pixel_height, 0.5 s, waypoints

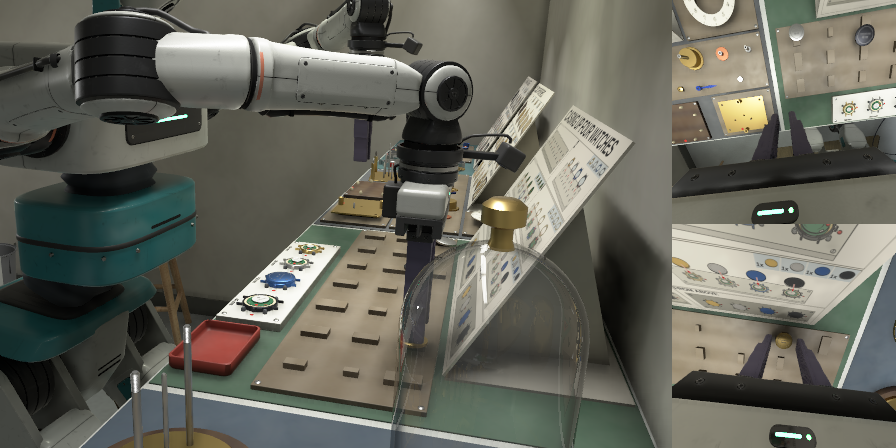R 103 299 670, 0 100 0, -23 0 -97, 45. L 56 189 1168, 0 100 0, -23 0 -97, 19. Base. Camera 332, 1 27 96, 100 -4 0

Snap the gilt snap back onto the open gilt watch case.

R414330021500500500477 L361153143 B500500500
